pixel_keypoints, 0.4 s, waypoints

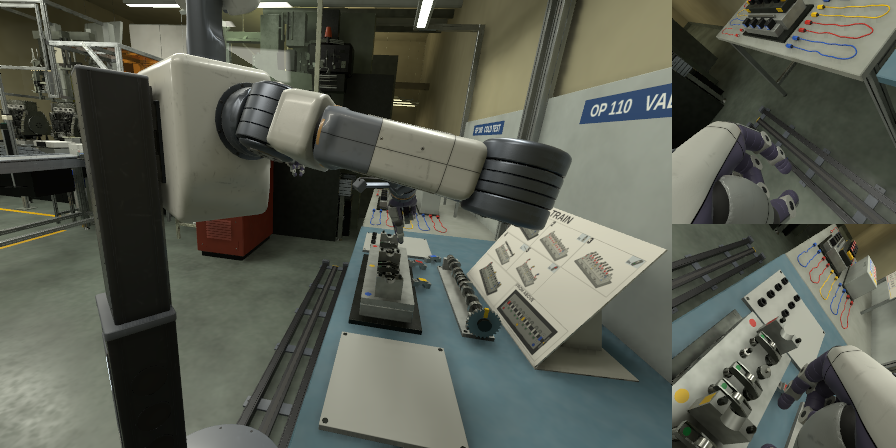R 172 30 832, 16 94 29, 6 -30 95, 20, tips 15 22 124, 15 71 125, 6 43 74, -10 40 66, -21 39 59. L -175 -211 1286, -7 96 28, -52 20 -83, 0, tips 16 -48 121, 21 -80 125, 6 -43 74, -10 -40 66, -22 -39 59. Base. Camera 1270, 7 -96 -28

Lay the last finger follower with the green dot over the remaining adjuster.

R580466329583543345577534341t500500500i500500500m500500500r500500500l500500499 L459381499457424499459424499t500500500i500500500m500500500r500500500l500500500 B500500500
